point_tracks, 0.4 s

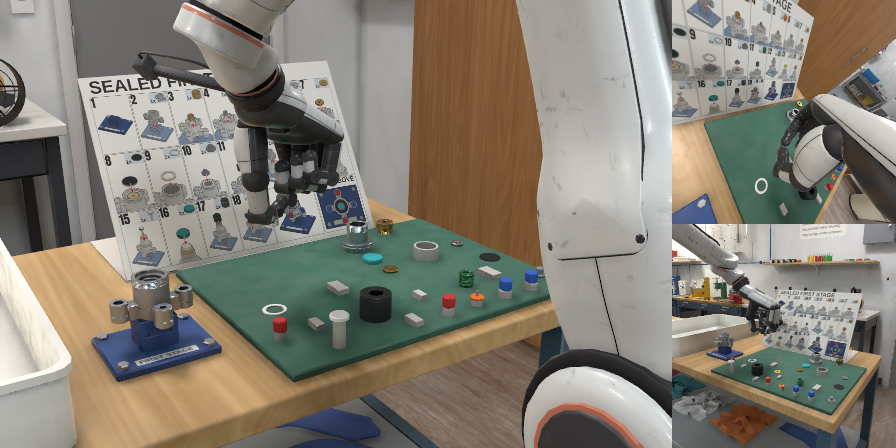R -75 -4 931, 0 94 34, 40 -31 86, 0, tips 24 52 155, 26 78 157, 9 63 96, -14 59 85, -31 57 77. Base. Camera 406, 0 -95 -32
0: (273.6, 127.0, 0.890)
1: (272.3, 222.4, 0.923)
2: (279.6, 217.6, 0.940)
3: (0.024, 0.052, 0.155)
4: (0.026, 0.078, 0.157)
5: (0.009, 0.063, 0.096)
6: (-0.014, 0.059, 0.085)
7: (-0.031, 0.057, 0.077)
base: (0.000, 0.000, 0.000)

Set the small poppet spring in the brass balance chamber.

0: (210.6, 126.8, 0.817)
1: (211.3, 230.8, 0.848)
2: (220.4, 225.6, 0.865)
3: (0.024, 0.055, 0.153)
4: (0.026, 0.076, 0.155)
6: (-0.015, 0.059, 0.085)
7: (-0.030, 0.057, 0.077)
